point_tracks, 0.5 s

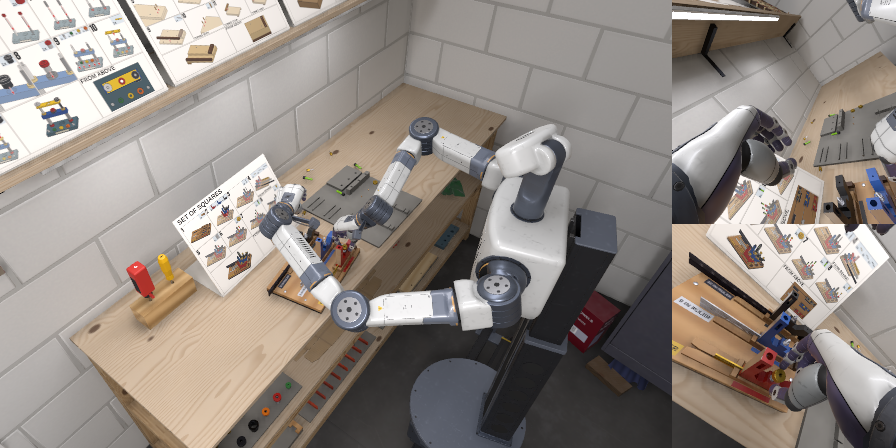R 29 72 1585, 1 71 70, -87 -33 35, 14, tips 16 27 125, 16 66 125, 7 44 64, -10 42 57, -22 41 52. L -110 -65 1483, 11 19 98, -16 97 -17, 18, tips 15 -31 124, 21 -64 125, 4 -63 125, -12 -64 122, -27 -66 110. Base. Camera 1253, -1 -72 -70
0: (343.8, 218.7, 1.501)
1: (348.2, 246.3, 1.579)
2: (339.4, 242.8, 1.591)
3: (0.016, 0.027, 0.125)
4: (0.016, 0.066, 0.125)
5: (0.007, 0.044, 0.064)
6: (-0.010, 0.042, 0.057)
7: (-0.022, 0.041, 0.052)
10: (292.2, 192.7, 1.366)
11: (298.9, 208.2, 1.480)
12: (300.9, 196.5, 1.487)
13: (0.015, -0.031, 0.124)
14: (0.021, -0.064, 0.125)
15: (0.004, -0.063, 0.125)
16: (-0.012, -0.064, 0.122)
17: (-0.027, -0.066, 0.110)
base: (0.000, 0.000, 0.000)

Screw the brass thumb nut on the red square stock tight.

0: (344.0, 218.6, 1.501)
1: (348.5, 243.1, 1.589)
2: (339.1, 246.0, 1.580)
3: (0.015, 0.026, 0.125)
4: (0.015, 0.067, 0.125)
5: (0.006, 0.044, 0.072)
6: (-0.010, 0.041, 0.065)
7: (-0.022, 0.040, 0.059)
10: (292.1, 192.8, 1.367)
11: (298.8, 208.4, 1.481)
12: (300.9, 196.6, 1.487)
